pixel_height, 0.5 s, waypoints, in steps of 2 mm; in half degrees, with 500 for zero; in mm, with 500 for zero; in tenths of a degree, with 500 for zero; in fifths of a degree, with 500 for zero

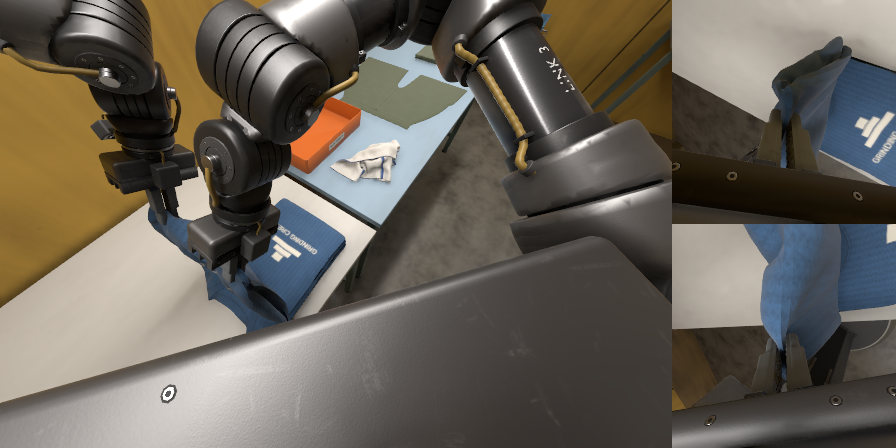R -165 354 115, -33 88 -33, 51 47 72, 7. L -313 353 221, -20 89 -42, 52 46 72, 7. Base. Head -15 60. Camera 1491, 0 87 50, 100 0 0

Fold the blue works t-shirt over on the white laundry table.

R192283590499503506498 L127223590493497499497 B500500500
